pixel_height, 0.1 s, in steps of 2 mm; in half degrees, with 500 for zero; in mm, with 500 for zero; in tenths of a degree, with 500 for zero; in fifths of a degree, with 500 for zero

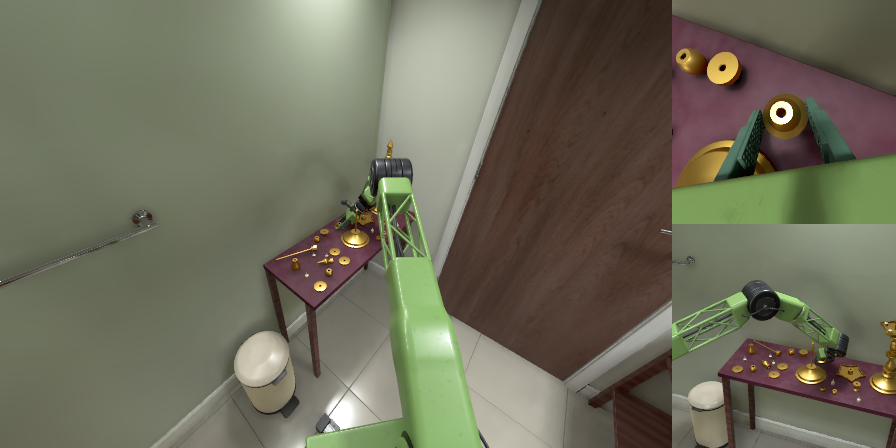R 16 789 1083, -65 76 3, 5 0 100, 53. Base. Head -9 35. Camera 1504, 0 58 81, 100 0 0

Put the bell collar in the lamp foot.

R339220375502500500490 B500500500 E501500
